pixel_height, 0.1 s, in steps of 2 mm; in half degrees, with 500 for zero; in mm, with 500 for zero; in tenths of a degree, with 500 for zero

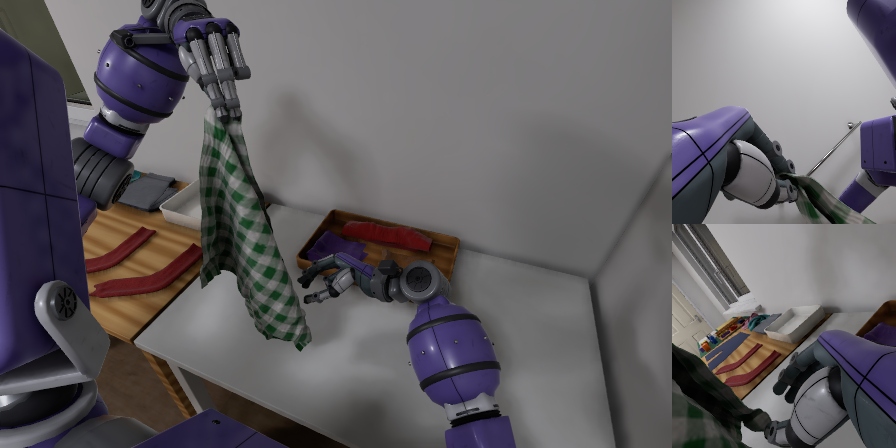R -68 504 452, -88 43 -20, -22 0 97, 28, tips 15 25 125, 23 68 126, 7 68 125, -10 40 66. L -135 146 416, 34 79 -51, -44 61 65, 0, tips 15 -39 125, 23 -49 125, 8 -49 126, -10 -43 56. Base. Camera 1468, -2 61 79, 100 3 0

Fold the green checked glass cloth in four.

R303290480499501501501t500500500i500500500m500500500r500500500 L227110661t503478492i498507496m497511494r500501501 B500500500
